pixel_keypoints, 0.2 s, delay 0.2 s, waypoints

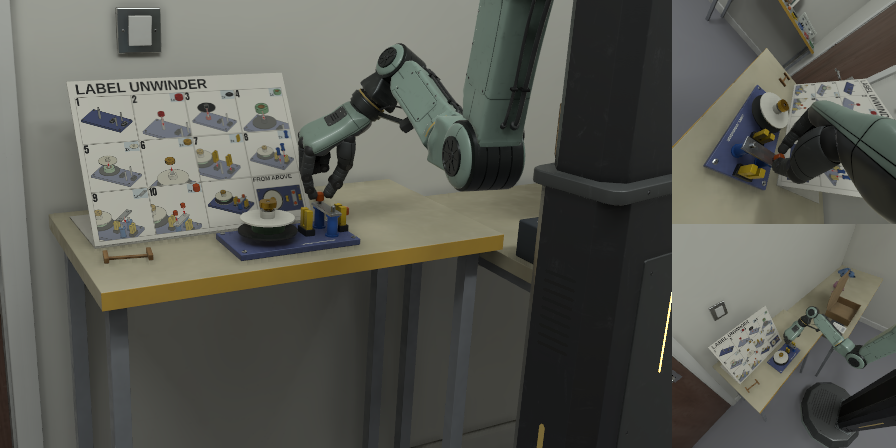R -27 -63 1611, -12 83 55, -95 5 -30, 2, tips 20 42 149, 22 72 150, 9 54 78, -14 51 69. Base. Camera 1372, 4 -95 -31

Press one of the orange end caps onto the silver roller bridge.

R492363500489449500480450501t501505499i501493498m500500501r500500500 B500500501
